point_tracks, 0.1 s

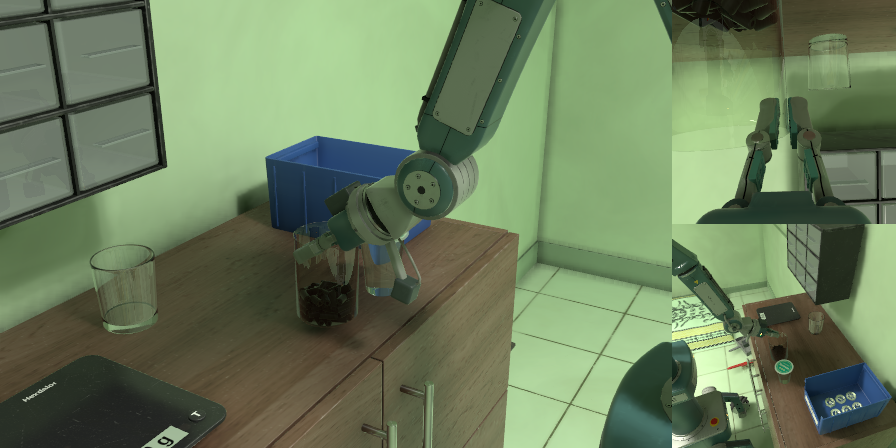R -34 33 914, -69 39 61, -52 32 -79, 6. Camera 489, -2 -93 -38
0: (379.6, 209.8, 0.840)
1: (312.5, 246.9, 0.924)
2: (300.7, 254.6, 0.904)

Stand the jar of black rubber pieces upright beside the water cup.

0: (384.3, 224.7, 0.839)
1: (314.7, 262.0, 0.919)
2: (305.8, 268.3, 0.903)
